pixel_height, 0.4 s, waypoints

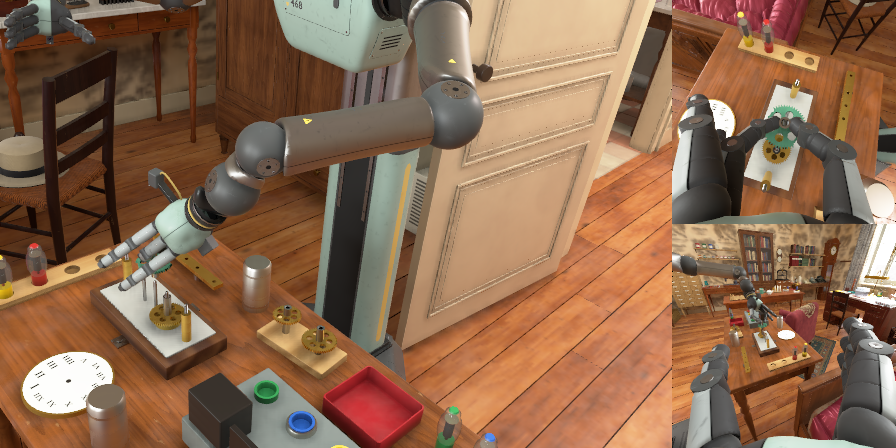R -535 434 1332, 35 7 -93, -93 -8 -35, 126, tips 0 -75 145, 23 74 147, 0 74 147, -23 74 147. L -231 627 890, -57 74 35, 52 0 85, 7, tips 0 14 144, 23 -88 141, 0 -11 147, -23 -79 145. Base. Camera 791, 5 52 85, 99 -10 0

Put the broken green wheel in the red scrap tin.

R049035358 L237284155497471496493t500492497i500498499m500512494r500500500 B500500500
